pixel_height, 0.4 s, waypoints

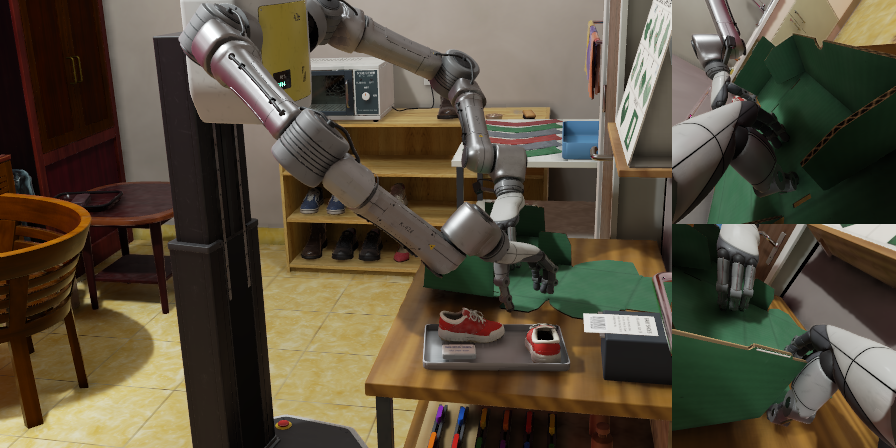R 340 648 1538, 19 98 11, 83 -22 51, 70, tips 12 8 134, 25 94 136, 7 94 135, -11 94 131. L 354 654 1750, 22 96 -17, 45 5 89, 48, tips 14 -19 133, 25 -84 135, 6 -82 135, -11 -84 131. Base. Camera 673, -2 30 95, 100 5 0

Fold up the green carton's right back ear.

R526293021500500500490t500500501i500500500m500500500r500500500 L508268000499501502485t500497501i500503500m500501500r500500500 B500500500
